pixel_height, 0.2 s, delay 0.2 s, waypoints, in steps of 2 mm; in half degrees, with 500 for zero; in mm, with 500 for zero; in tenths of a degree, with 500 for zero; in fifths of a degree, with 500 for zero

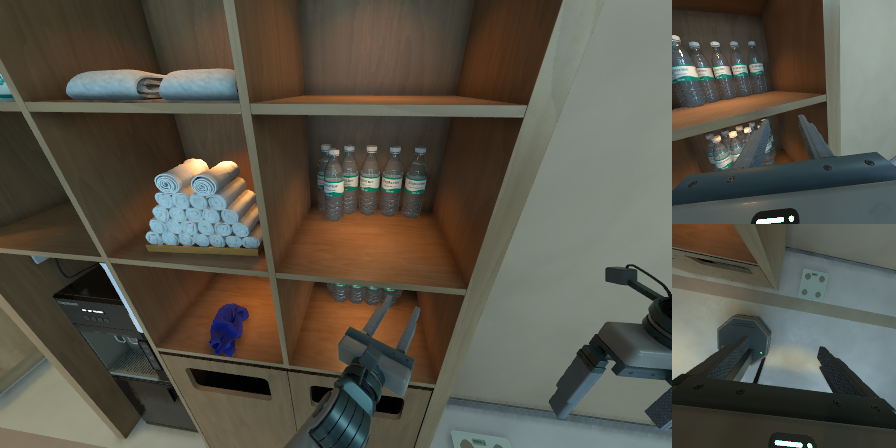R 414 434 199, 0 100 0, 99 0 -10, 128. L 144 434 401, 54 0 84, 84 -1 -54, 53. Base. Head 6 29. Camera 1638, 0 48 88, 100 0 0

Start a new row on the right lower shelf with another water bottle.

R608410602500500500500 L414284638500507500500 B500500500
